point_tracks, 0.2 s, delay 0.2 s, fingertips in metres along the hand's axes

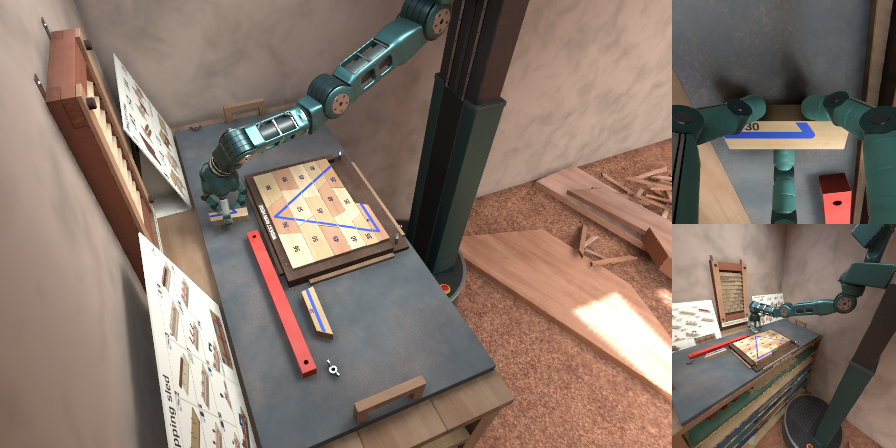R -289 -31 1173, 0 69 72, 96 21 -19, 37, tips 0 -25 151, 22 12 151, -26 15 152. Base. Camera 872, 1 -69 -72
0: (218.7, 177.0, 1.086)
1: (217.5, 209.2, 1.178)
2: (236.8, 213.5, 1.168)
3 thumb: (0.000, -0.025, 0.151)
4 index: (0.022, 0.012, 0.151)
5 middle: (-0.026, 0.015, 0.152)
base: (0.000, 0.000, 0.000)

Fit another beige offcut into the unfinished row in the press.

0: (217.6, 172.3, 1.075)
1: (219.3, 205.8, 1.166)
2: (233.0, 208.8, 1.158)
3 thumb: (0.000, -0.019, 0.148)
4 index: (0.013, 0.007, 0.147)
5 middle: (-0.012, 0.007, 0.147)
